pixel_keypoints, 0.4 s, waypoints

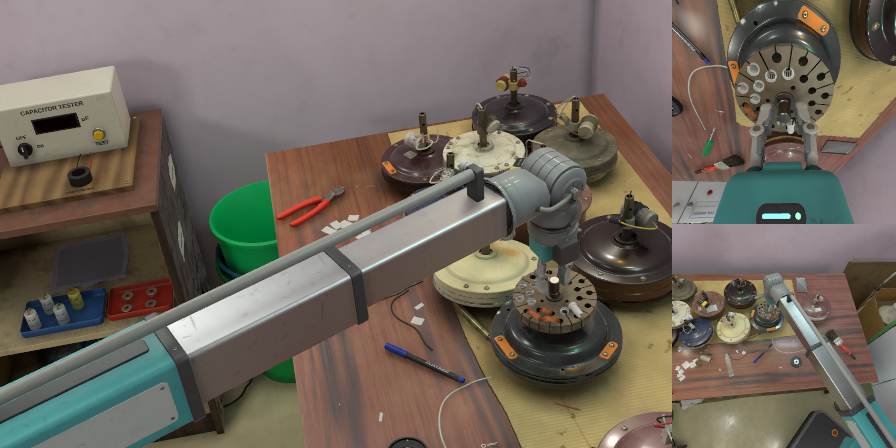R 323 85 1334, 16 75 64, 91 -37 21, 24. Camera 1811, -13 -80 -58

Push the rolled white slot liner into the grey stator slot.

R714493500709587502720580498
